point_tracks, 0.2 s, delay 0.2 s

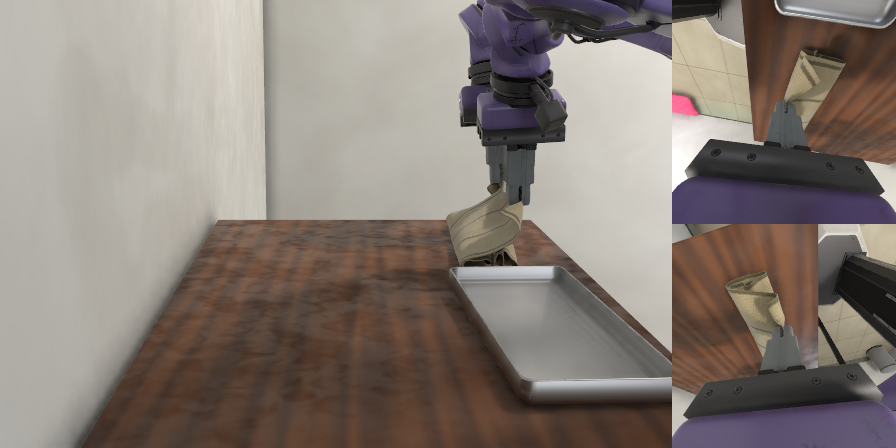R 226 -67 1163, 6 100 -4, 100 -6 -5, 2. L 222 -39 1030, 7 88 47, -100 6 4, 3. Base. Camera 280, 0 -98 -22
0: (493.5, 87.9, 1.168)
1: (490.9, 174.8, 1.163)
2: (507.2, 173.9, 1.162)
10: (520.0, 97.8, 0.974)
11: (507.6, 191.9, 1.031)
12: (526.2, 190.8, 1.030)
base: (0.000, 0.000, 0.000)

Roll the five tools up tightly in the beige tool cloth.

0: (496.7, 120.5, 1.178)
1: (497.7, 206.8, 1.174)
2: (512.2, 205.5, 1.173)
10: (523.4, 139.1, 0.985)
11: (512.9, 230.1, 1.041)
12: (533.7, 228.2, 1.040)
